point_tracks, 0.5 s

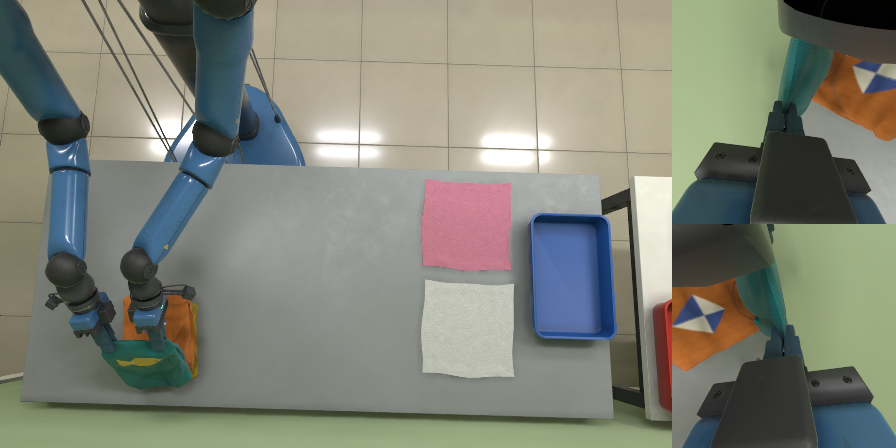R -528 282 1202, 18 83 53, -2 54 -84, 7. L -412 276 1203, 1 85 53, -6 -53 84, 7. Base. Camera 1452, 1 -17 -99
0: (86.4, 305.6, 1.138)
1: (110.7, 339.8, 1.213)
2: (106.1, 348.5, 1.190)
10: (148.3, 302.1, 1.139)
11: (159.8, 337.2, 1.215)
12: (157.2, 345.7, 1.192)
base: (0.000, 0.000, 0.000)

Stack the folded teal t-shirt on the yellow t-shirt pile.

0: (90.5, 293.6, 1.163)
1: (113.5, 329.2, 1.234)
2: (109.2, 336.8, 1.212)
10: (150.8, 290.4, 1.164)
11: (161.9, 326.9, 1.236)
12: (159.4, 334.0, 1.215)
